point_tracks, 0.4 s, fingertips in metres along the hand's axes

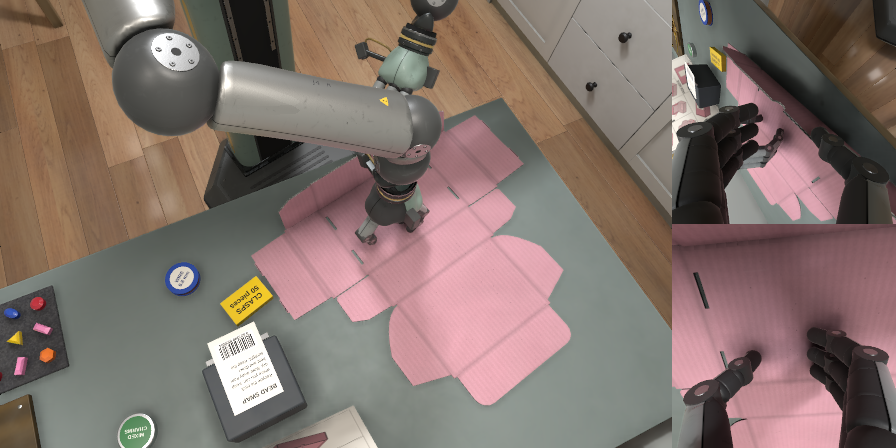R 91 7 894, 1 42 91, 82 -53 24, 49, tips 0 -34 145, 23 33 147, 0 33 147, -23 36 147. L 82 -163 889, -31 85 42, 42 -28 86, 57, tips 0 39 145, 23 -35 147, 0 -35 147, -23 -35 147. Base. Camera 835, 0 -42 -91
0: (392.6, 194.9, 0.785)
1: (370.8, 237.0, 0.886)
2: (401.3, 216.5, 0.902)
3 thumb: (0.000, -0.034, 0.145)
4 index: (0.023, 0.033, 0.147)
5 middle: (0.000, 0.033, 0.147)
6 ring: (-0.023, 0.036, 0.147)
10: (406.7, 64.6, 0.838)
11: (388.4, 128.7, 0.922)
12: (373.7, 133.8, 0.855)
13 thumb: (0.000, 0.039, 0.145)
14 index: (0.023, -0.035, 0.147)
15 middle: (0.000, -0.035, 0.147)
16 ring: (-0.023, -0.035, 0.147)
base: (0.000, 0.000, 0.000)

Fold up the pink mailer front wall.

0: (390.5, 197.7, 0.798)
1: (367.4, 239.7, 0.898)
2: (400.6, 217.6, 0.916)
3 thumb: (0.000, -0.036, 0.146)
4 index: (0.023, 0.037, 0.148)
5 middle: (0.000, 0.037, 0.148)
6 ring: (-0.023, 0.035, 0.147)
10: (443.2, 88.0, 0.829)
11: (415.5, 150.0, 0.908)
12: (397.8, 150.0, 0.851)
13 thumb: (0.000, 0.032, 0.144)
